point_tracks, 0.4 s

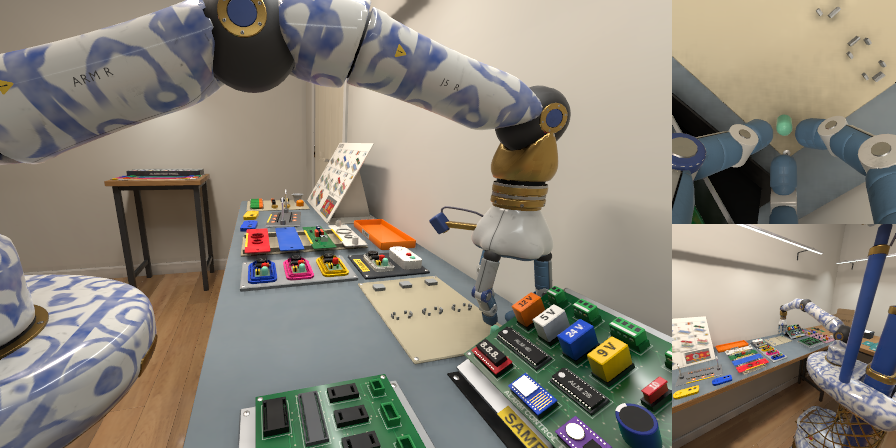R 226 121 423, -1 96 26, 84 -14 53, 18, tips 0 -17 147, 15 9 147, -15 8 147. Base. Camera 265, 2 -97 -26
0: (511.3, 226.8, 0.392)
1: (489.5, 313.7, 0.413)
2: (504.7, 305.9, 0.433)
3: (0.000, -0.017, 0.147)
4: (0.015, 0.009, 0.147)
5: (-0.015, 0.008, 0.147)
base: (0.000, 0.000, 0.000)

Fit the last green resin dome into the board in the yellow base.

0: (508.6, 241.3, 0.398)
1: (487.3, 326.2, 0.419)
2: (502.4, 317.9, 0.439)
3: (0.000, -0.016, 0.147)
4: (0.014, 0.009, 0.147)
5: (-0.014, 0.009, 0.147)
